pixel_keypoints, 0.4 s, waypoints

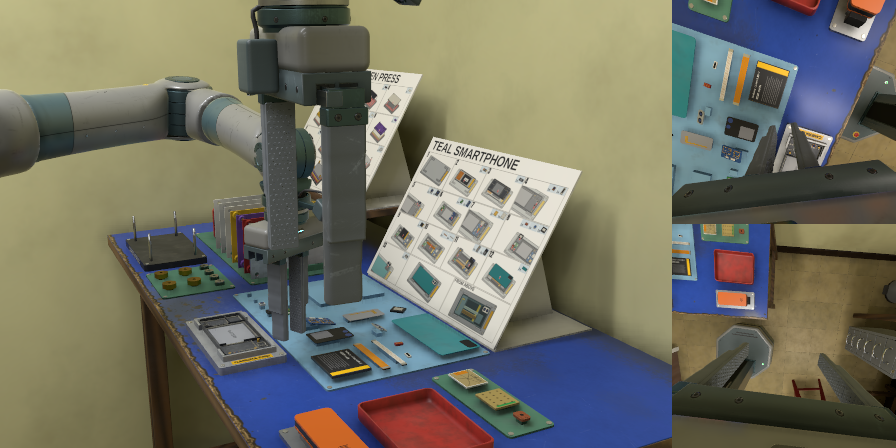R -19 24 572, 1 97 25, 35 23 -91, 128. L -69 153 1136, 1 97 25, -63 20 -75, 27. Base. Camera 1285, -2 -97 -25

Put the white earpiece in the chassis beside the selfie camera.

R468303501444510501507590501 L526535500526660495527642504 B500500500
